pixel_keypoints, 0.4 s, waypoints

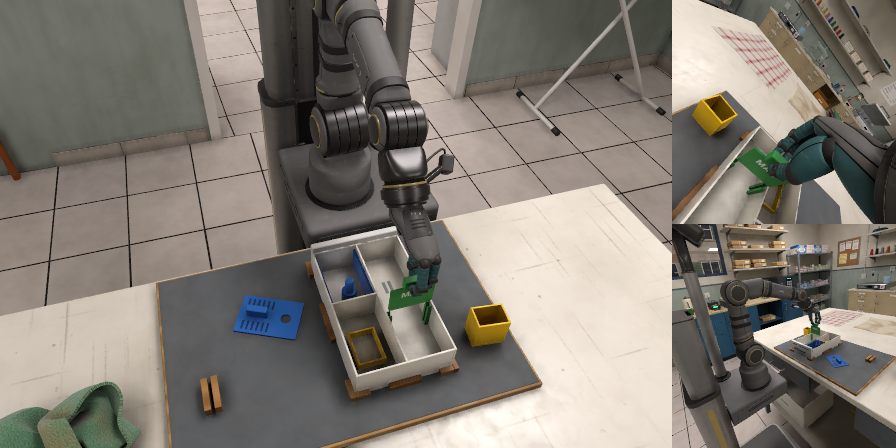R 114 79 752, -3 73 68, 25 66 -71, 8, tips 13 28 105, 19 49 105, 4 50 105. Base. Camera 1592, 1 -69 -72

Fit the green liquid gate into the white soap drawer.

R589509527573591520578606528t500507498i500496499m500497499 B500500500
